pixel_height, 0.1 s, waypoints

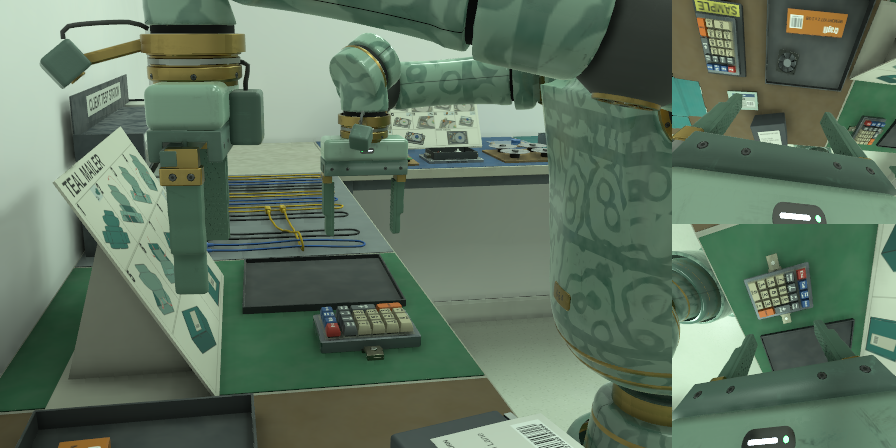R 36 255 905, -1 100 0, -99 -1 -14, 80. L -96 152 478, 0 100 0, -3 0 100, 110. Base. Camera 408, 0 27 96, 100 0 0

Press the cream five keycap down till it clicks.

R361225151500502500500 L204247256 B500499500
